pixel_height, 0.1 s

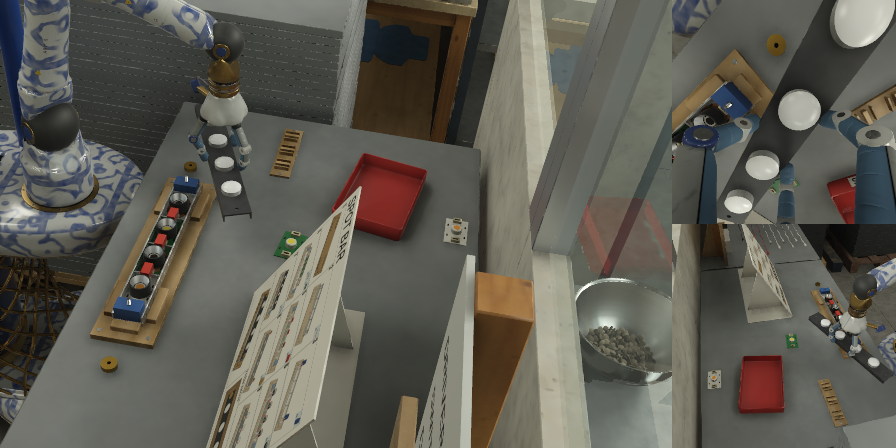R -133 1012 1366, 0 100 0, 97 0 24, 74, tips 0 -38 147, 41 26 147, -40 28 146. Base. Camera 1110, 6 65 76, 100 -10 0

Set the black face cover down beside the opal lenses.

R232147089501492499485t500518494i494486498m502492500 B500500500
